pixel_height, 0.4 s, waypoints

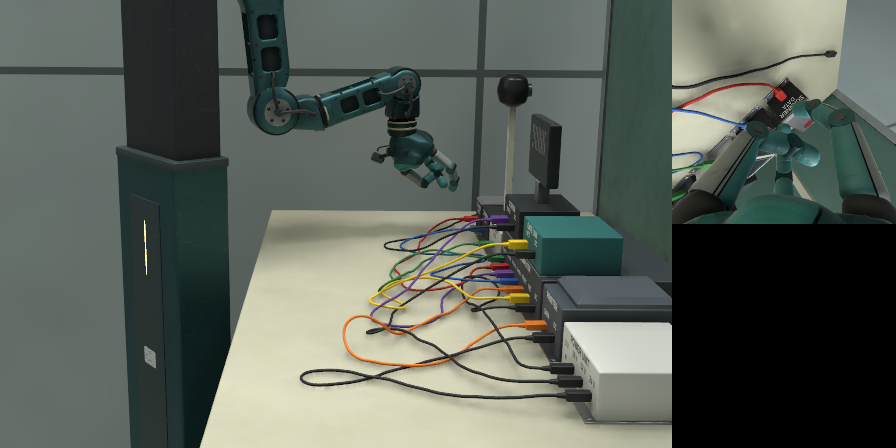R 225 385 1966, 61 74 28, 67 -67 31, 30, tips 0 29 107, 18 10 152, -18 10 152. Base. Camera 480, 0 23 97, 100 -1 0

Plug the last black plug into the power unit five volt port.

R458189065498466503499t500500500i500500500m501500499 B500500500
